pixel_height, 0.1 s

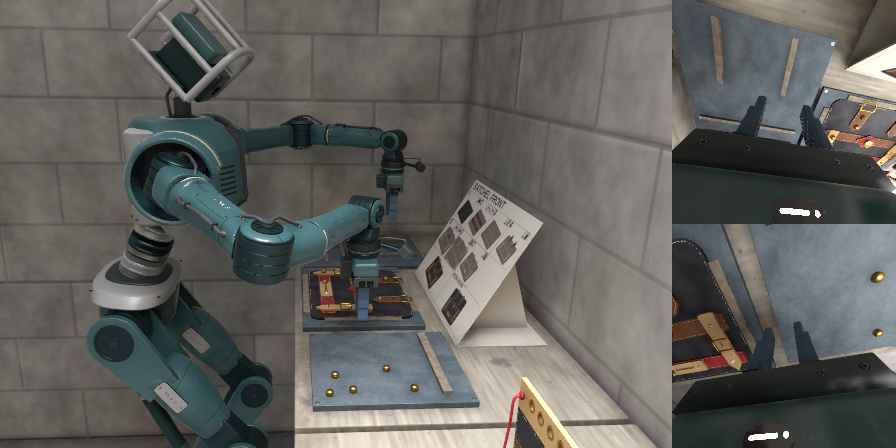R 60 482 1070, 0 100 0, 7 0 -100, 28. L 165 410 1588, 0 100 -1, 6 -1 -100, 48. Base. Camera 539, 0 27 96, 100 -2 0

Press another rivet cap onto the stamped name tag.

R371323057500500500500 L390212129500500500500 B500500500
